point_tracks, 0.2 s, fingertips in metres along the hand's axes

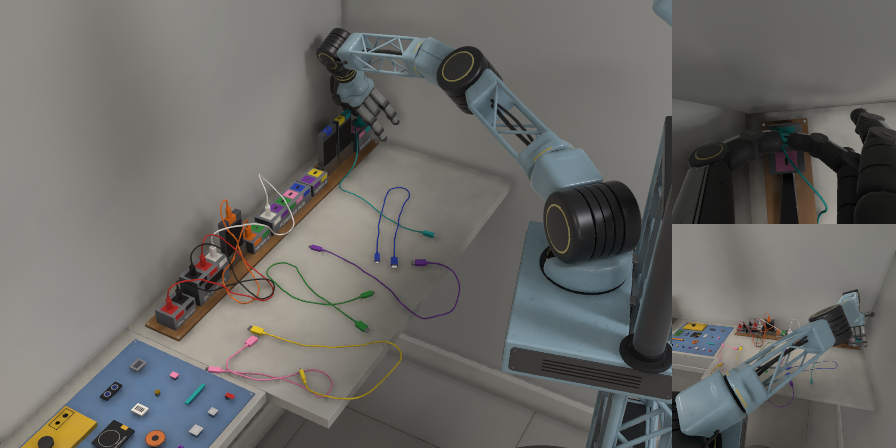R 68 -302 2640, 24 51 83, 79 40 -47, 4, tips 0 -13 157, 30 95 176, 0 14 159, -30 95 176. Base. Camera 2290, -2 -79 -61
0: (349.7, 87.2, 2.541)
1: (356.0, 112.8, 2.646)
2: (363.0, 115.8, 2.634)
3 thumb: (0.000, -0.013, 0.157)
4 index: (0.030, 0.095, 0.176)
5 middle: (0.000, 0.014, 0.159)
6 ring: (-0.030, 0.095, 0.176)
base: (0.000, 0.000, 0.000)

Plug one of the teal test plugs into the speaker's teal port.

0: (349.5, 94.9, 2.555)
1: (356.6, 120.5, 2.659)
2: (362.3, 123.0, 2.649)
3 thumb: (0.000, 0.009, 0.142)
5 middle: (0.000, -0.020, 0.135)
6 ring: (-0.030, 0.094, 0.176)
